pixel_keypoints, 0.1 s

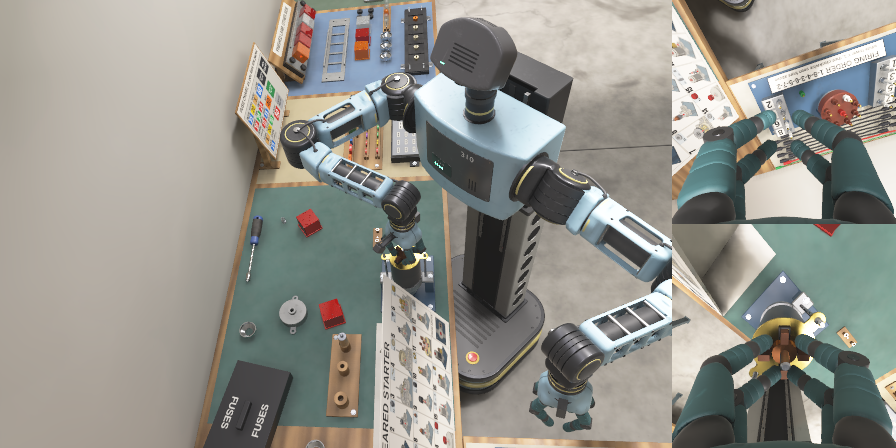R 173 71 1347, 14 55 82, -67 -56 49, 22, tips 19 -19 131, 19 19 131, -19 9 128, -19 -9 128. L 406 345 968, 21 68 71, 90 15 -42, 15, tips 19 16 131, 19 -16 131, -19 -15 131, -19 15 131. Base. Camera 2124, -16 -58 -80

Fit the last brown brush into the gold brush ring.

R565502502574549500560533503t500500500i500500500m500478487r500522487 L727735500730785501713778499t500501499i500500500m500500500r500500500 B500500500
